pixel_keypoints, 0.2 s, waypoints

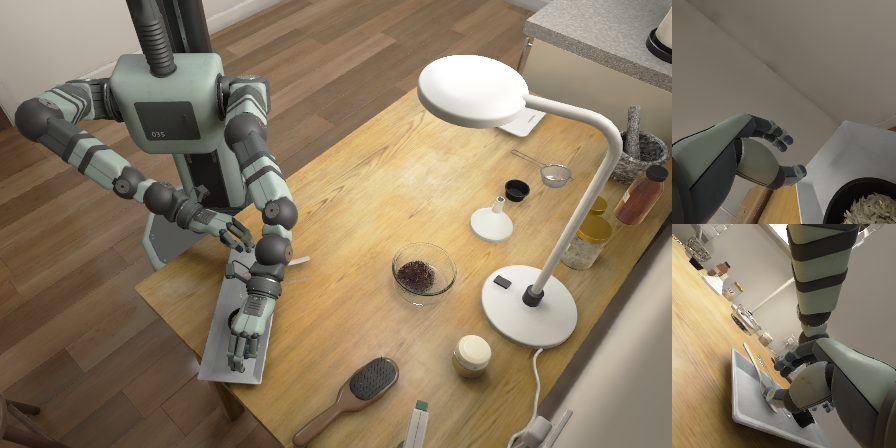R -196 49 1061, 57 72 40, 68 -15 -72, 24, tips 12 21 104, 19 57 105, 5 58 105, -9 34 55. L -168 242 895, -12 96 27, 18 -24 95, 30, tips 13 -18 105, 20 -61 105, 5 -61 105, -9 -34 56. Camera 898, 0 -64 -77

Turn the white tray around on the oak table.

R373480513406541510415539514t500500500i501500500m500500501r500500500 L412619513412699512402720513t500500500i500500500m500500500r500500499
